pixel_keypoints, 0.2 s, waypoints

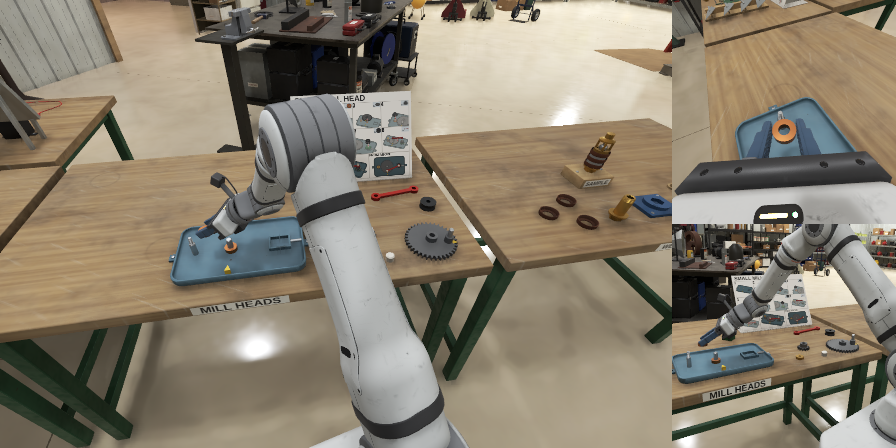R -335 11 845, -80 32 50, 20 -65 73, 33. Base. Head -20 42. Camera 679, 0 -75 -66

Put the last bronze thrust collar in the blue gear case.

R398482494364515497372499488
